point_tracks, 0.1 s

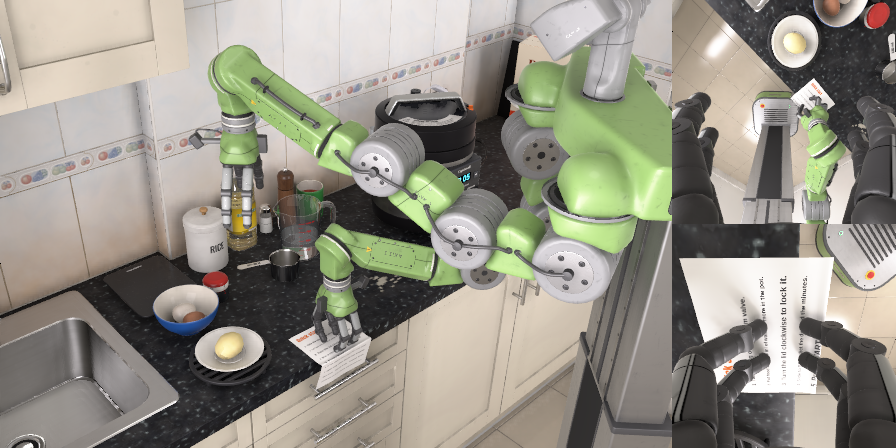R 1 260 1700, -1 86 52, 67 39 -63, 28, tips 18 -22 146, 18 22 147, -18 22 147, -18 -22 147. L -173 -43 1403, 0 86 51, 6 -51 86, 126, tips 18 74 147, 18 -74 147, -18 -74 147, -18 74 147. Camera 2022, 1 -86 -51
0: (335.8, 294.9, 1.638)
1: (328.3, 332.3, 1.715)
2: (342.5, 342.6, 1.684)
3: (0.018, -0.022, 0.146)
4: (0.018, 0.022, 0.147)
5: (-0.018, 0.022, 0.147)
6: (-0.018, -0.022, 0.147)
10: (239.0, 141.4, 1.341)
11: (249.2, 181.9, 1.465)
12: (236.1, 219.7, 1.340)
13: (0.018, 0.074, 0.147)
14: (0.018, -0.074, 0.147)
15: (-0.018, -0.074, 0.147)
16: (-0.018, 0.074, 0.147)

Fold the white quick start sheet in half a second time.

0: (336.0, 294.8, 1.637)
1: (328.5, 332.2, 1.715)
2: (342.6, 342.5, 1.684)
10: (239.1, 141.4, 1.341)
11: (249.3, 181.9, 1.465)
12: (236.2, 219.7, 1.340)
